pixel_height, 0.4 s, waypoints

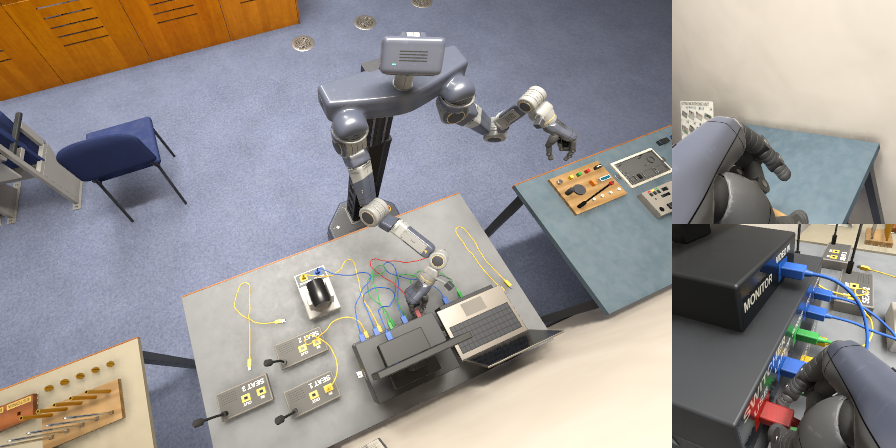R 323 1349 254, 21 83 -51, -92 -1 -40, 5, tips 12 35 123, 15 65 126, 7 45 62, -10 43 56, -22 42 51. L 798 999 736, 20 88 -43, -90 34 29, 17, tips 15 -24 124, 16 -69 125, 6 -44 74, -10 -40 66, -21 -39 59. Base. Camera 1477, 0 90 43, 100 0 0

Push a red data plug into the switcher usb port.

R418311127500500500511t502491501i500506499m500499505r500499504l500499504 L558156477500500500501t500500500i500500500m500500500r500500500l500499500 B500500500
